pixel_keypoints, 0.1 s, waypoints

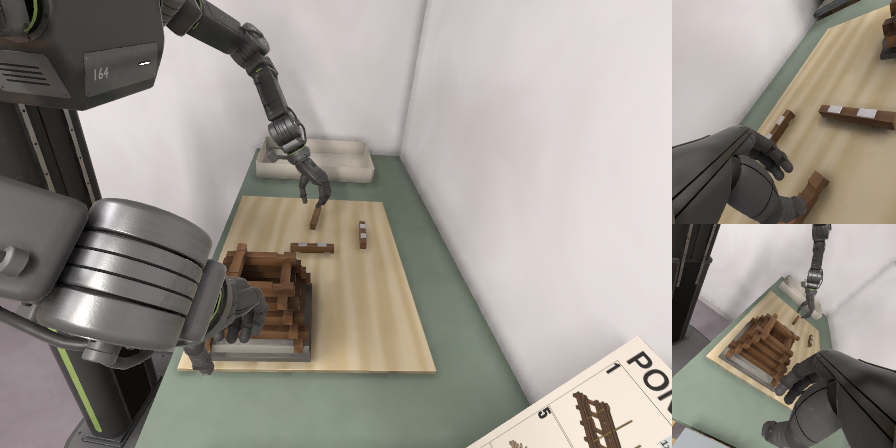R -124 128 377, -7 85 52, 13 -51 85, 28, tips 13 19 105, 18 60 106, 3 59 105, -11 60 102, -23 61 92. L -66 -61 1002, -11 85 52, -93 -28 26, 27, tips 13 -20 105, 18 -59 106, 3 -59 105, -11 -59 102, -23 -61 92. Base. Camera 556, 8 -85 -52

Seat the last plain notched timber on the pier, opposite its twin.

R366545499371711504387661494t500501500i500500500m500500501r500500500l500499500 L482413549473471541486473551t500500500i500500500m500501500l500500500 B500500500
